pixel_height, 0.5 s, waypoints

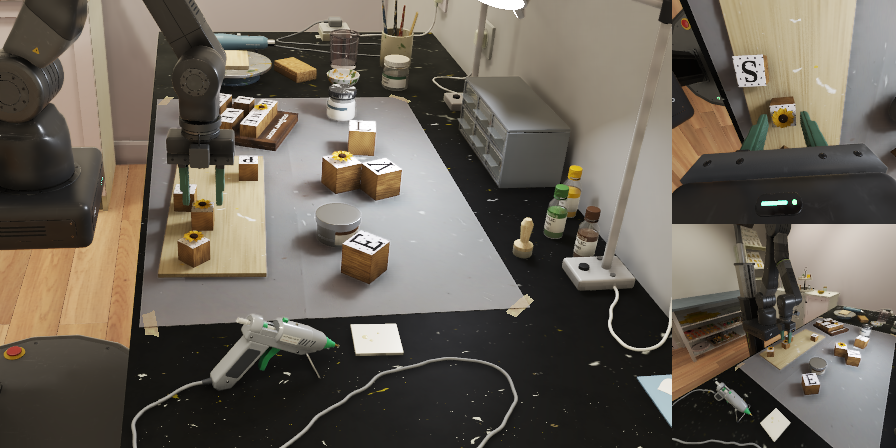R -198 698 1300, 0 100 0, 100 0 6, 46. Base. Camera 764, 2 49 87, 100 -5 0

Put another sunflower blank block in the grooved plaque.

R202209041 B500500500
